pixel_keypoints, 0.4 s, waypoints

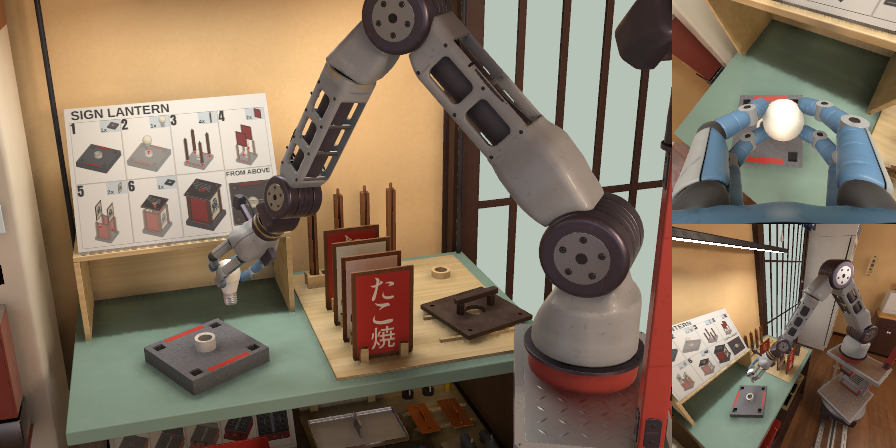R -204 90 1583, -52 55 66, 69 -18 70, 31, tips 19 -24 146, 18 23 146, -18 24 146, -18 -25 146. Base. Camera 1621, -3 -93 -36

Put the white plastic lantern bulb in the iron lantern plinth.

R398569491360617494374606488t500515495i501479493m501477492r501523492 B500500500
